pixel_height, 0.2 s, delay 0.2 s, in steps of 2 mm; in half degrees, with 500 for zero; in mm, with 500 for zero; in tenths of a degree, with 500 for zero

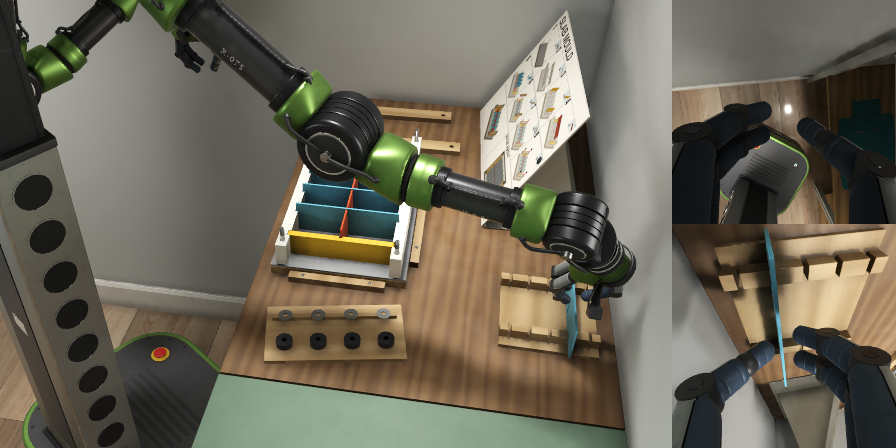R 382 881 874, -3 91 42, -98 -10 15, 15, tips 0 -17 145, 12 16 147, -12 15 146. L -296 848 1567, 16 94 29, 93 -5 -35, 22, tips 0 20 145, 12 -19 146, -12 -19 146. Base. Camera 1833, 0 64 76, 100 0 0

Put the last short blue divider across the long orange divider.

R574302463500499499501t500500500i500500500m500500500 L205063492500500500501t500500500i500500500m500500500 B500500500
